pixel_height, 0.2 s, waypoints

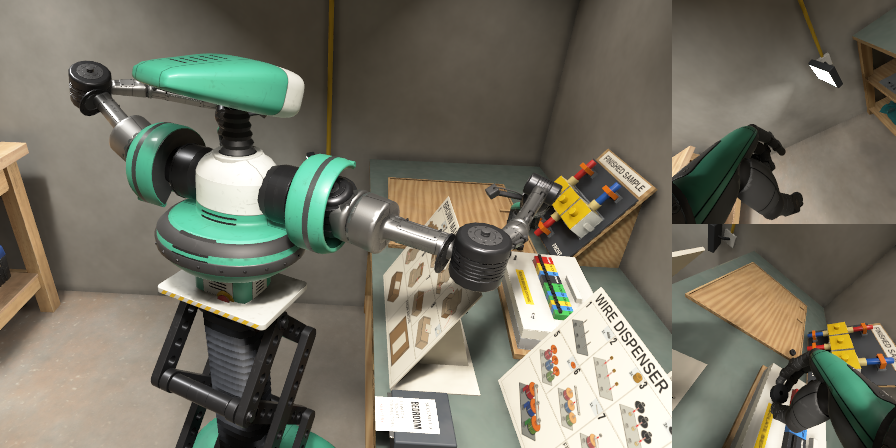R 474 647 1085, 1 100 0, 21 0 98, 21, tips 15 29 124, 23 66 125, 7 64 125, -10 42 59, -21 40 54. L -285 580 1428, 1 100 -1, 14 -1 -99, 38, tips 15 -10 124, 16 -83 126, 7 -44 74, -10 -41 66, -21 -39 59. Base. Camera 826, 1 49 87, 100 -3 0

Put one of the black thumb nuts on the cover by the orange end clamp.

R513240181501500500484t501510498i499494499m499497499r500500500l500500499 L237157250501500500501t499500500i500499500m500500500r500500500l501500500 B460483469
